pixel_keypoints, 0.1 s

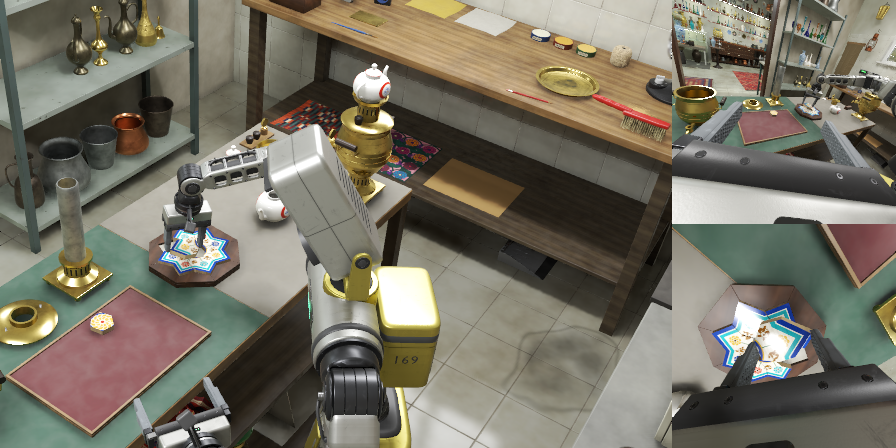R -381 51 2144, -20 74 64, -90 12 -42, 72. L -272 290 1440, -45 -52 72, 89 -22 40, 110. Base. Camera 1461, 9 -79 -60

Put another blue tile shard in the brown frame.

R344463514360520506327517519 L362830500 B500500500
